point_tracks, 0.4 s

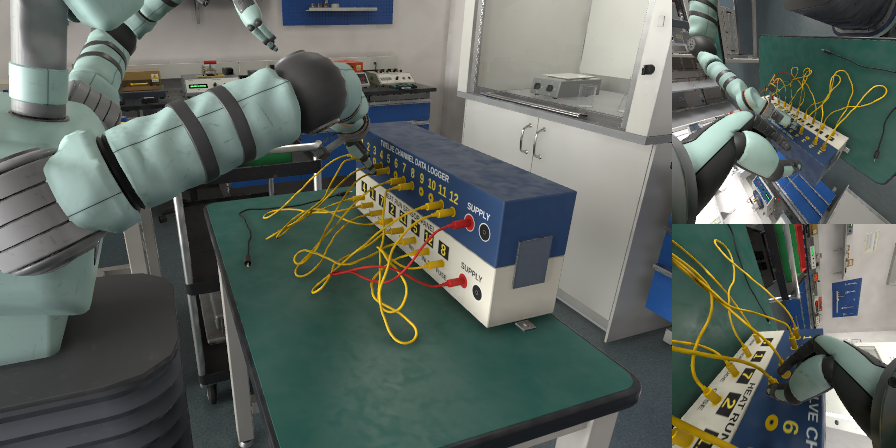R 70 -117 1017, 52 70 49, -23 -43 87, 8, tips 13 25 105, 13 54 105, 5 37 62. L -135 -381 1035, 51 46 72, -32 -68 66, 8, tips 13 -25 105, 13 -54 105, 5 -36 63. Base. Camera 458, -1 -92 -39
0: (338.6, 119.9, 0.959)
1: (370.8, 168.6, 1.005)
2: (366.9, 164.1, 1.030)
3: (0.013, 0.025, 0.105)
4: (0.013, 0.054, 0.105)
5: (0.005, 0.037, 0.062)
10: (233.2, -2.9, 0.948)
11: (269.4, 39.4, 1.045)
12: (272.5, 45.3, 1.026)
13: (0.013, -0.025, 0.105)
14: (0.013, -0.054, 0.105)
15: (0.005, -0.036, 0.063)
base: (0.000, 0.000, 0.000)

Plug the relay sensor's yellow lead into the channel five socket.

0: (339.5, 123.9, 0.962)
1: (371.5, 172.3, 1.008)
2: (367.5, 167.7, 1.033)
3: (0.012, 0.024, 0.105)
5: (0.005, 0.036, 0.061)
10: (233.3, -2.9, 0.948)
11: (269.4, 39.4, 1.045)
12: (272.5, 45.4, 1.026)
15: (0.005, -0.036, 0.062)
